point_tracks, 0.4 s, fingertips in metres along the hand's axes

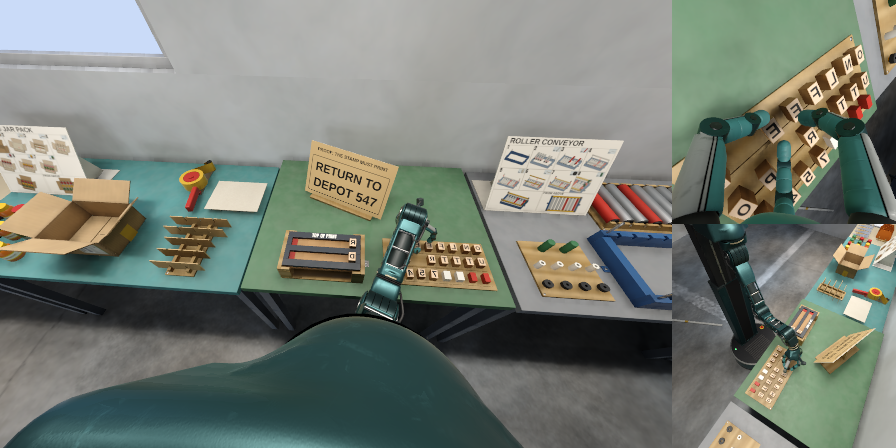R 303 64 801, 54 53 65, 36 56 -75, 40, tips 0 -28 152, 24 14 152, -25 14 152. Base. Camera 1554, 0 -59 -81
0: (408.7, 223.2, 0.723)
1: (414.4, 235.8, 0.824)
2: (425.3, 246.2, 0.778)
3 thumb: (0.000, -0.028, 0.152)
4 index: (0.024, 0.014, 0.152)
5 middle: (-0.025, 0.014, 0.152)
base: (0.000, 0.000, 0.000)

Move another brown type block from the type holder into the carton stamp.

0: (408.0, 224.7, 0.729)
1: (413.9, 237.0, 0.830)
2: (424.5, 247.3, 0.785)
3 thumb: (0.000, -0.027, 0.152)
